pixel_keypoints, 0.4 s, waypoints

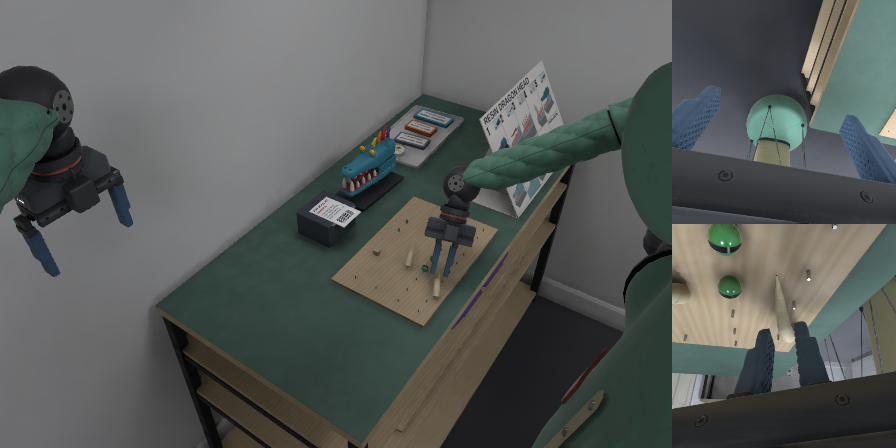R 247 110 1339, -22 97 12, 97 24 -10, 20. L -341 23 778, 4 76 64, 58 -54 61, 110. Base. Camera 1007, -4 -76 -65

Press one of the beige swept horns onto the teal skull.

R613508502590576503609583502 L224417500 B500500500
